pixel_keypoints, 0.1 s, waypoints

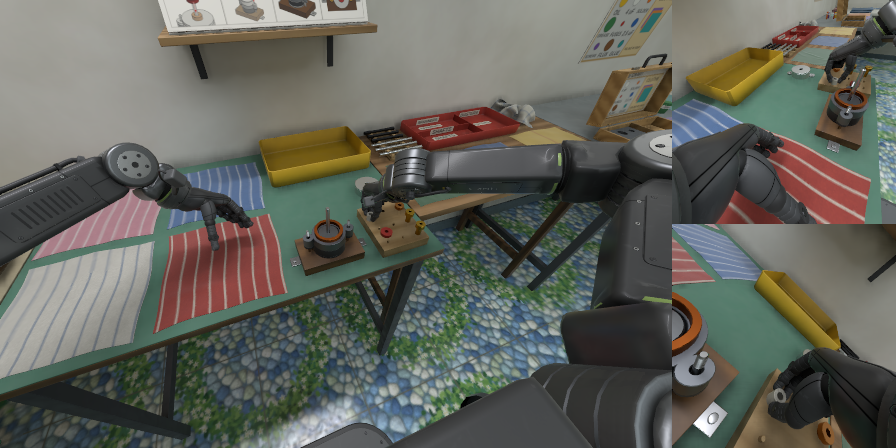R 87 -24 624, 0 70 71, -35 -66 66, 11, tips 13 26 104, 20 51 106, 5 48 105, -8 34 52, -18 33 47. L -213 19 521, 39 87 30, -35 44 -83, 81, tips 13 10 103, 18 -89 104, 3 -90 105, -11 -90 102, -24 -88 86. Base. Head -20 45. Camera 468, 0 -71 -71

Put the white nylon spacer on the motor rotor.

R539423499536488505532480494t501507498i499496499m500497499r500500498l500501498 L365433500379531501412497501 B500500500 E505496
